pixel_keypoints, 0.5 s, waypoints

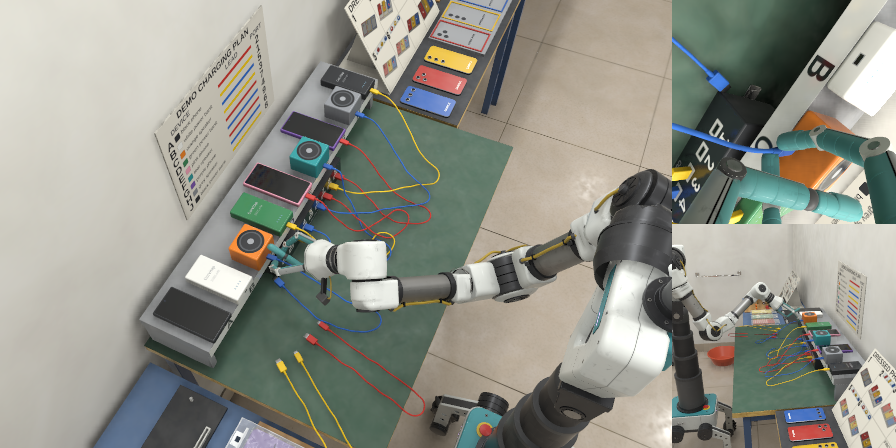R -137 84 1455, -67 6 74, -62 -59 -52, 36, tips 0 53 154, 4 -2 196, -13 -6 197. Base. Camera 1385, -1 -55 -83

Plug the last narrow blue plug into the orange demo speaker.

R474554501446562498434548503t500500500i495506500m506508501 B500500500
